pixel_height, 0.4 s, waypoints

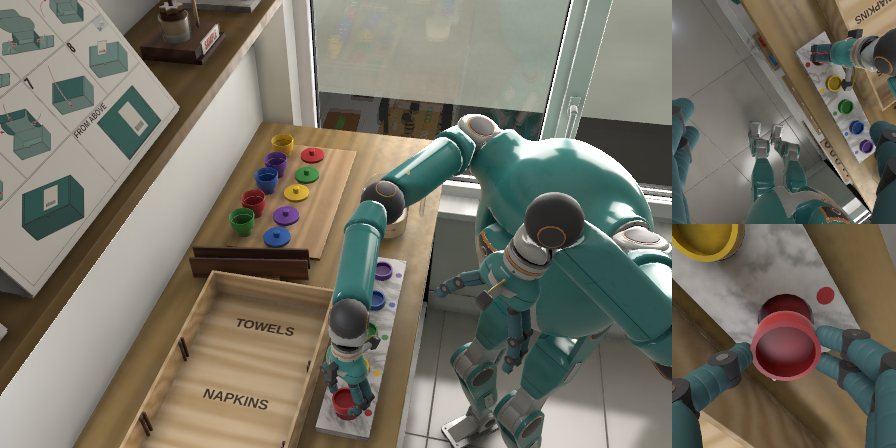R -17 1104 691, -5 100 -5, 69 0 -72, 44, tips 0 -31 145, 12 31 146, -12 30 146. L 192 759 596, -28 96 6, -63 -23 74, 126, tips 0 75 145, 12 -74 147, -12 -74 147. Base. Camera 1170, -2 67 74, 100 3 0

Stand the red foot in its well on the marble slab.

R346399050502500500485t500511497i500491498m500492498 L476324412 B500500499
